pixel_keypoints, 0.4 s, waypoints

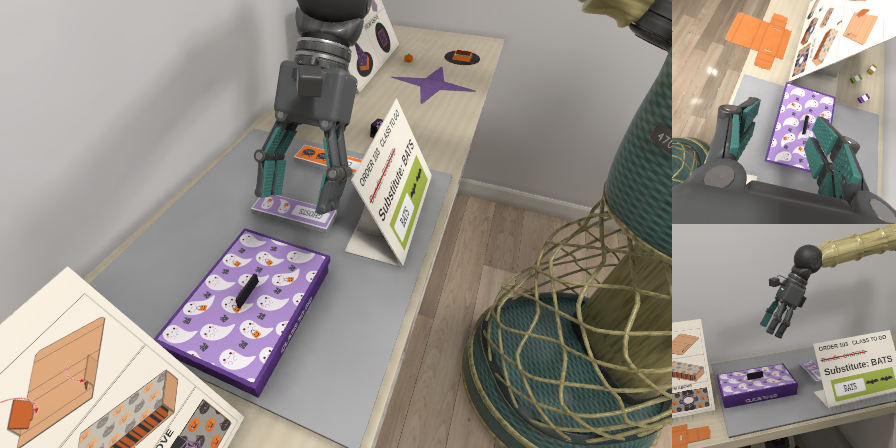R -46 -40 475, -20 95 24, -92 -26 29, 70. Base. Camera 561, -2 -70 -71

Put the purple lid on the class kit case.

done
